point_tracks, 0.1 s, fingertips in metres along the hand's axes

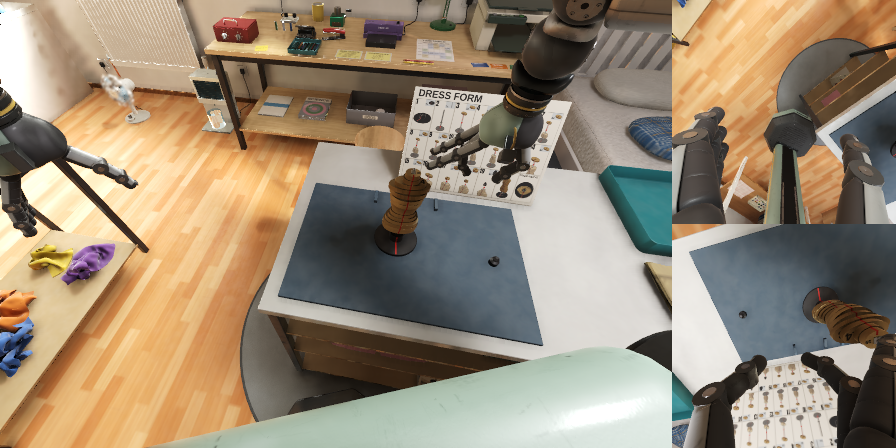R 289 -101 565, 2 55 84, -94 -27 19, 39, tips 0 -29 145, 23 101 131, 0 27 147, -23 99 132. L -425 -41 474, 0 61 79, 82 -45 35, 126, tips 0 76 145, 23 -74 147, 0 -74 147, -23 -74 147. Base. Camera 679, 0 -61 -79
0: (512.4, 119.9, 0.464)
1: (497.6, 175.1, 0.559)
2: (466.5, 168.1, 0.570)
3 thumb: (0.000, -0.029, 0.145)
4 index: (0.023, 0.101, 0.131)
5 middle: (0.000, 0.027, 0.147)
6 ring: (-0.023, 0.099, 0.132)
10: (13.7, 136.6, 0.379)
11: (125.6, 180.5, 0.499)
12: (25.1, 217.7, 0.448)
13 thumb: (0.000, 0.076, 0.145)
14 index: (0.023, -0.074, 0.147)
15 middle: (0.000, -0.074, 0.147)
16 ring: (-0.023, -0.074, 0.147)
base: (0.000, 0.000, 0.000)

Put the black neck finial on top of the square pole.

0: (535.1, 140.9, 0.483)
1: (517.5, 193.4, 0.574)
2: (487.2, 183.7, 0.590)
4 index: (0.023, 0.102, 0.129)
6 ring: (-0.023, 0.103, 0.129)
10: (14.6, 136.6, 0.379)
11: (126.1, 180.5, 0.500)
12: (25.8, 217.6, 0.449)
